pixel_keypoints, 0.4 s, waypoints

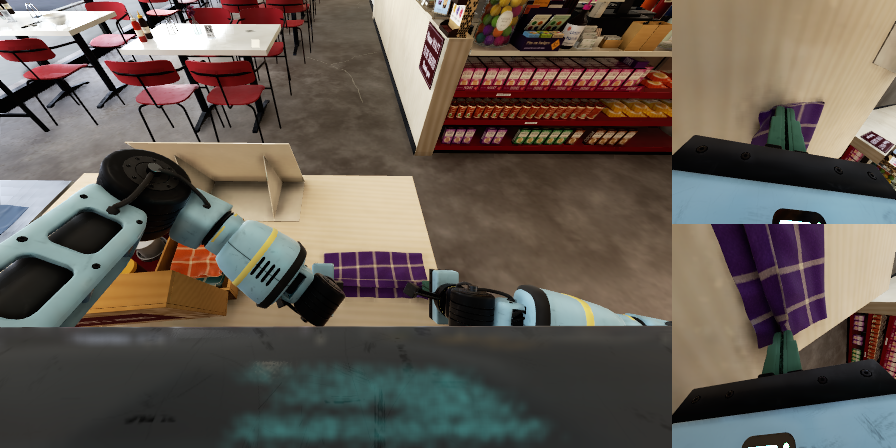R 238 162 639, 0 4 100, 2 -100 4, 2. L -28 154 646, 0 9 100, 1 -100 9, 2. Base. Head 0 52. Camera 626, 0 -62 -78

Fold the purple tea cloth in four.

R610605496590596495590589496 L486600487488585489488598487 E499500
